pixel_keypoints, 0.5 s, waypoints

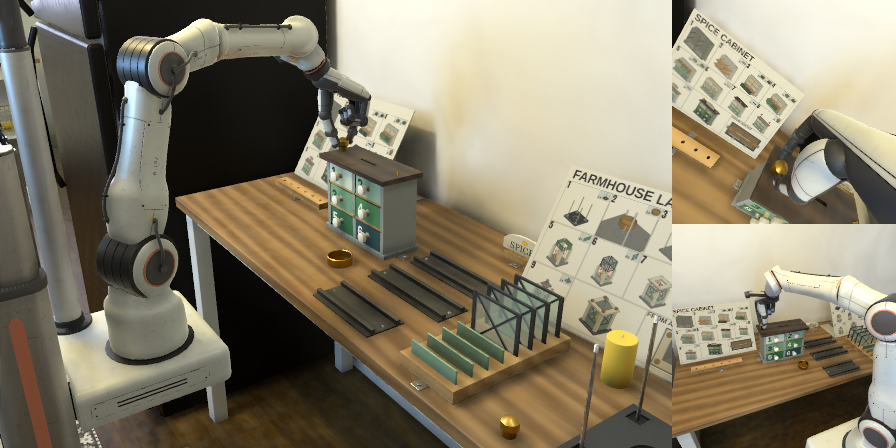R 16 -216 1690, 2 92 40, 84 -23 49, 10, tips 17 44 177, 25 89 178, 9 63 99, -14 58 88, -31 57 79. Base. Camera 694, -2 -92 -39

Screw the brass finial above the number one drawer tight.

R505300500499372499511368501t500495500i501505500m500500499r500500500l501500499 B500500500
